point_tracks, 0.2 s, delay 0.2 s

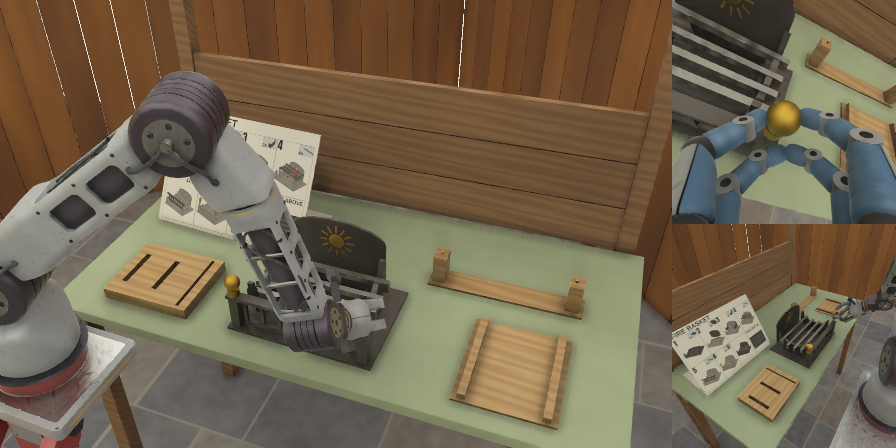R 53 177 1301, 35 8 93, 91 -25 -32, 26, tips 19 -21 146, 18 21 146, -18 7 142, -18 -5 141. Base. Camera 1057, -4 -80 -59
0: (341.2, 320.3, 1.189)
1: (351.7, 319.3, 1.308)
2: (374.2, 314.4, 1.293)
3: (0.019, -0.021, 0.146)
4: (0.018, 0.021, 0.146)
5: (-0.018, 0.007, 0.142)
6: (-0.018, -0.005, 0.141)
base: (0.000, 0.000, 0.000)

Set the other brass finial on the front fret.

0: (341.9, 325.3, 1.196)
1: (355.6, 322.2, 1.313)
2: (370.8, 319.0, 1.303)
3: (0.019, -0.003, 0.139)
4: (0.018, -0.003, 0.136)
5: (-0.018, -0.001, 0.138)
6: (-0.018, 0.003, 0.138)
